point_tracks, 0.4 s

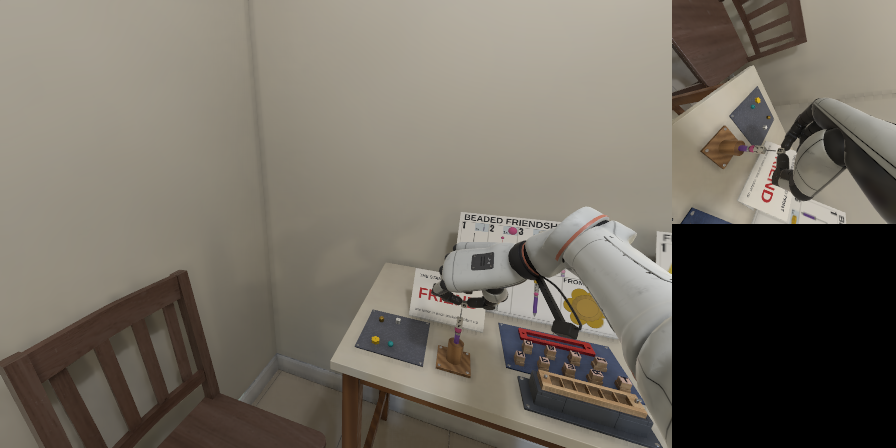R 286 175 650, 24 58 78, -92 -13 37, 0, tips 24 51 154, 26 80 157, 9 63 93, -14 60 82, -31 58 75. Base. Camera 540, 0 -95 -32
0: (469.2, 278.3, 0.556)
1: (467.4, 302.1, 0.646)
2: (457.8, 300.1, 0.654)
3: (0.024, 0.051, 0.154)
4: (0.026, 0.080, 0.157)
5: (0.009, 0.063, 0.093)
6: (-0.014, 0.060, 0.082)
7: (-0.031, 0.058, 0.075)
base: (0.000, 0.000, 0.000)

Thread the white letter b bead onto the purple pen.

0: (467.2, 279.6, 0.561)
1: (465.8, 303.2, 0.651)
2: (456.2, 301.1, 0.658)
3: (0.025, 0.053, 0.153)
4: (0.026, 0.076, 0.156)
5: (0.009, 0.062, 0.094)
6: (-0.014, 0.059, 0.083)
7: (-0.030, 0.058, 0.076)
